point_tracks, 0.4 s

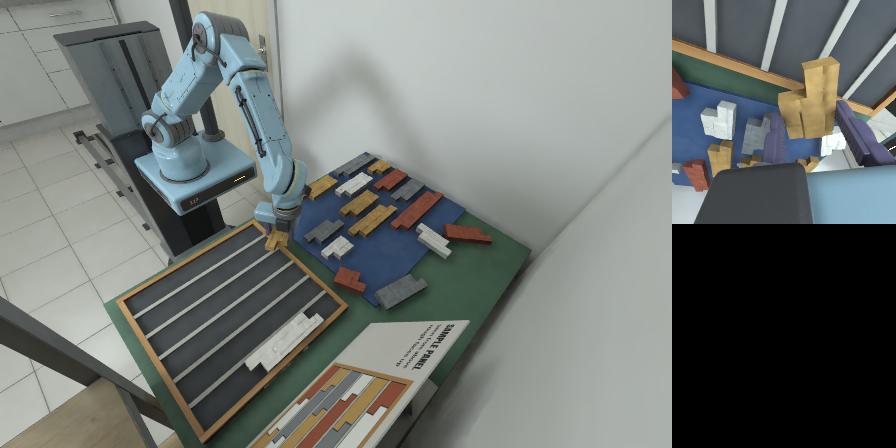R -122 28 791, -7 67 74, -98 -19 9, 49. Camera 700, 7 -67 -74
0: (285.7, 200.4, 0.703)
1: (300.8, 236.4, 0.788)
2: (275.5, 231.2, 0.794)

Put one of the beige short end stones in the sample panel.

0: (260.4, 207.0, 0.699)
1: (272.9, 246.3, 0.775)
2: (258.1, 233.6, 0.800)
